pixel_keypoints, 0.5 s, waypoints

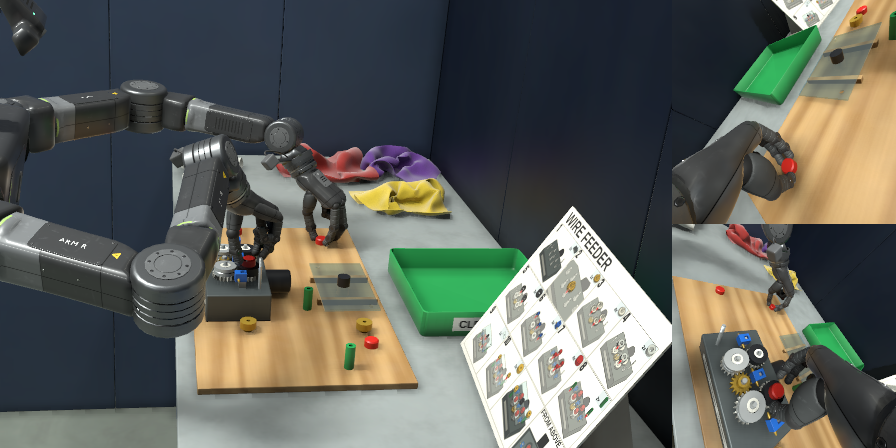R -150 52 1584, -7 92 38, 68 -23 70, 32, tips 15 24 124, 24 70 125, 6 70 125, -10 40 66, -22 39 59. L -30 26 1888, -7 92 37, -92 -21 33, 16, tips 14 -31 124, 25 -61 126, 6 -61 125, -10 -40 61, -21 -39 54. Base. Camera 762, 8 -92 -38

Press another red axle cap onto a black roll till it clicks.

R442421476425527476450514478t500498500i500502500m500502500r500500500l501500499 L480405472472487472481491474t503482494i498510497m500507497r500499496l500498497 B500500500
